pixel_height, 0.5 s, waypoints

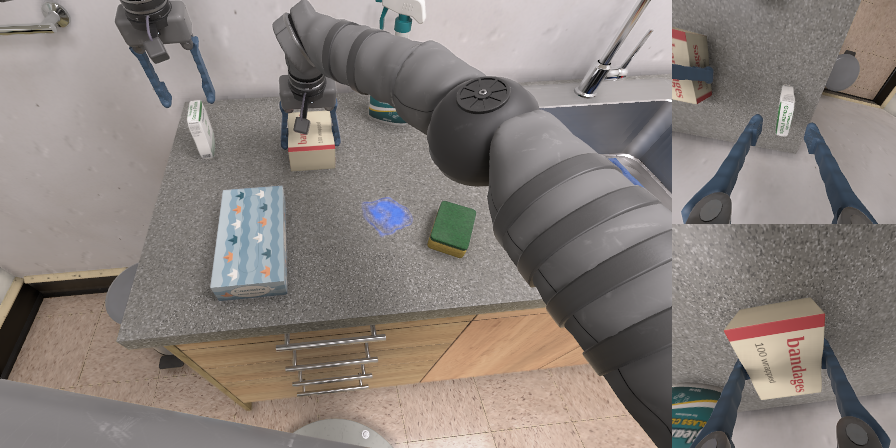R -56 480 599, -3 97 25, -99 -1 -10, 98. L -287 370 594, -3 98 17, -99 0 -17, 67. Camera 509, 0 80 60, 100 0 0

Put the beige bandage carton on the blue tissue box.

R309123066500500500499 L187094138
